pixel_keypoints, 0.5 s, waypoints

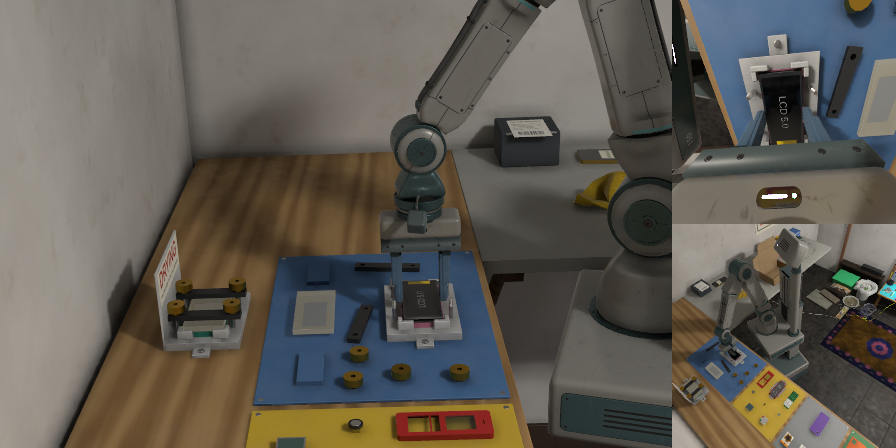R 123 98 1436, 5 93 38, -100 4 4, 53. Camera 1484, -5 -92 -38

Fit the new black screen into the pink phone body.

R582486501606600501560603501
